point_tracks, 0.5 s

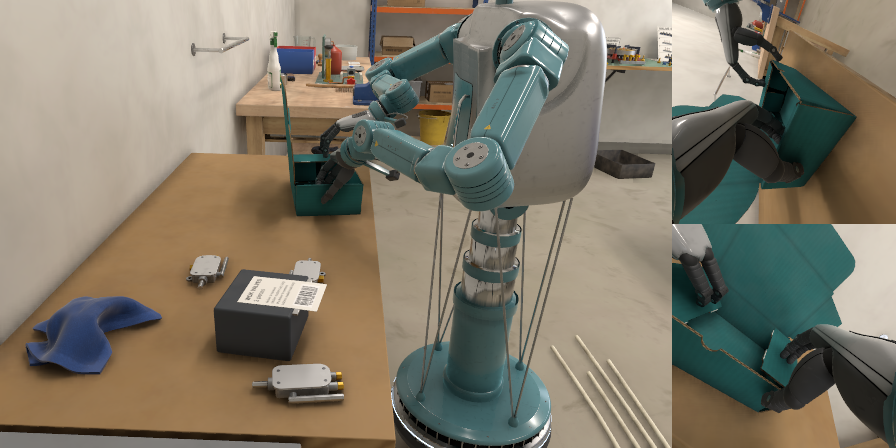R 11 -177 1426, -31 88 37, -95 -27 -16, 61, tips 15 9 125, 21 85 125, 5 85 125. L -28 -74 1253, -53 76 38, 13 51 -85, 44, tips 15 -17 124, 21 -76 125, 4 -76 125. Base. Camera 1331, 2 -92 -40
0: (353.8, 112.5, 1.382)
1: (353.7, 160.2, 1.433)
2: (324.6, 151.3, 1.420)
3: (0.015, 0.009, 0.125)
4: (0.021, 0.085, 0.125)
5: (0.005, 0.085, 0.125)
10: (351.1, 149.2, 1.208)
11: (324.6, 197.6, 1.226)
12: (321.6, 184.9, 1.280)
13: (0.015, -0.017, 0.124)
14: (0.021, -0.076, 0.125)
15: (0.004, -0.076, 0.125)
base: (0.000, 0.000, 0.000)

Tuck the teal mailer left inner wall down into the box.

0: (353.2, 114.6, 1.385)
1: (351.7, 161.3, 1.434)
2: (327.9, 154.8, 1.424)
3: (0.015, 0.010, 0.125)
4: (0.021, 0.084, 0.125)
5: (0.005, 0.077, 0.124)
10: (352.7, 158.1, 1.233)
11: (323.5, 202.9, 1.234)
12: (321.3, 197.7, 1.275)
13: (0.016, -0.031, 0.123)
14: (0.020, -0.066, 0.124)
15: (0.004, -0.070, 0.124)
